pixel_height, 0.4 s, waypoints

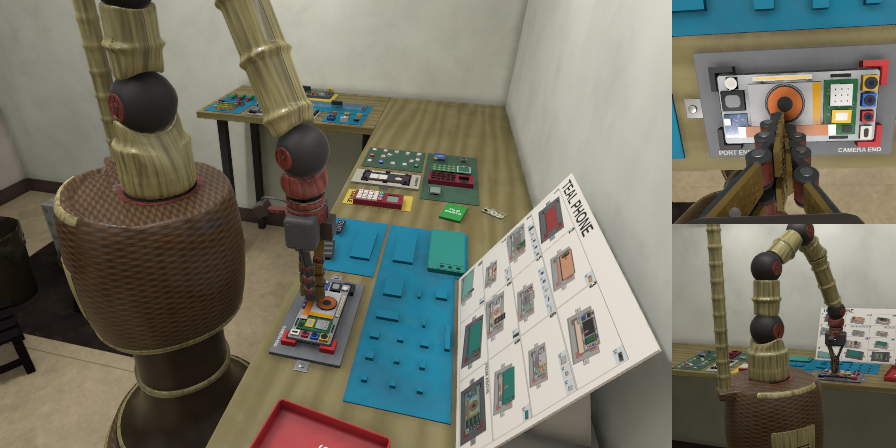R -36 532 655, 4 100 3, -24 4 -97, 0. Camera 577, 1 51 86, 100 -2 0

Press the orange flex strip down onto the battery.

R312290044512500501500
